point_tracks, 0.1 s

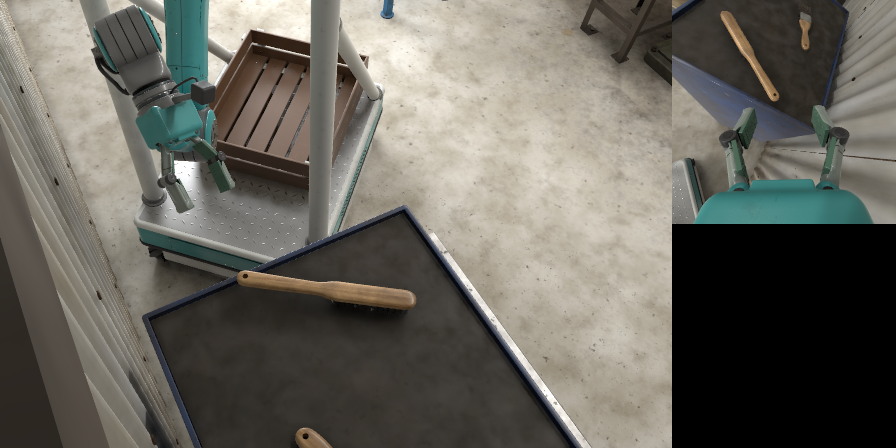R -183 -42 924, 42 90 14, -55 38 -74, 71. Camera 1854, 4 -57 -82
0: (165.2, 114.9, 0.908)
1: (226.3, 182.6, 0.958)
2: (180.8, 204.9, 0.890)

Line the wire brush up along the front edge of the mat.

0: (183.0, 114.1, 0.872)
1: (247.5, 181.4, 0.925)
2: (210.3, 204.4, 0.854)
